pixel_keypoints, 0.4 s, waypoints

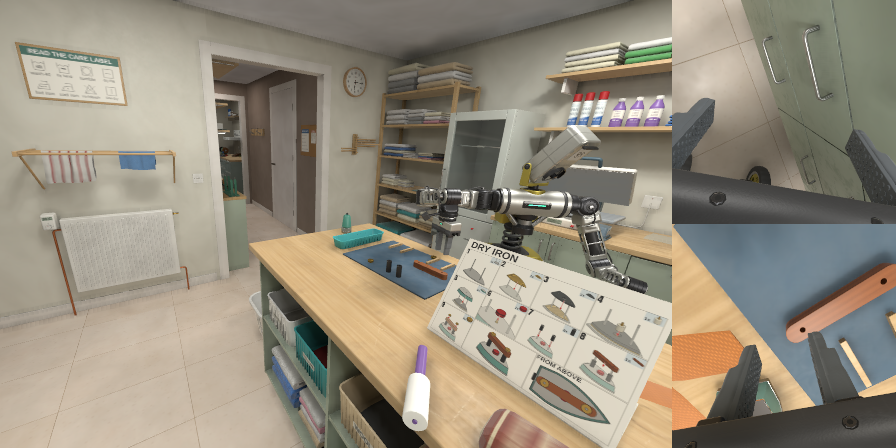R 413 99 1091, -4 95 30, -27 -30 91, 40. L 1034 426 1061, -38 92 4, -92 -37 -13, 110. Base. Camera 1440, 4 -96 -29

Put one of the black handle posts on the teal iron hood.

R566510538566557538559547536 L784623500 B500500500
